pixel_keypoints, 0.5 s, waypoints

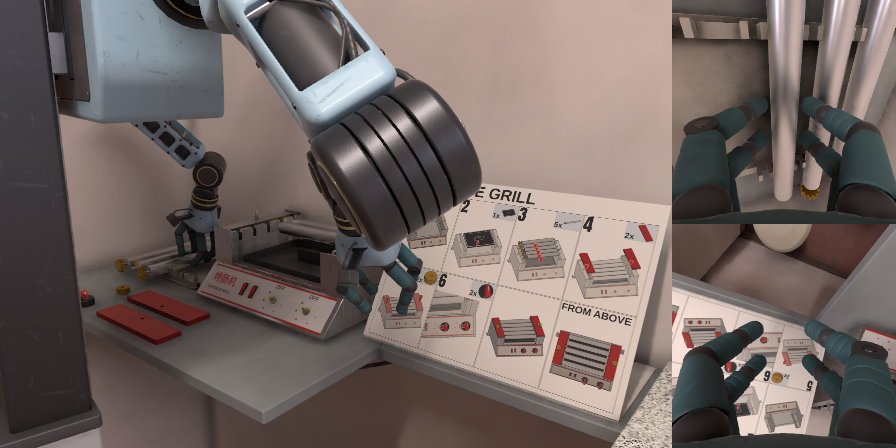R 70 101 839, 29 77 57, -91 4 40, 36, tips 19 -26 131, 19 26 131, -19 26 131, -19 -26 131. L -330 73 1398, -25 86 44, -72 -47 51, 29, tips 19 23 131, 19 -22 131, -19 -22 131, -19 23 131. Base. Camera 445, -1 -97 -24

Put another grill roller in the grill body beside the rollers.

R526509500569606499529606501t500500500i500500500m500500500r500500500 L366480501354540499363553503t500496500i500505500m500504500r500495500 B500500500
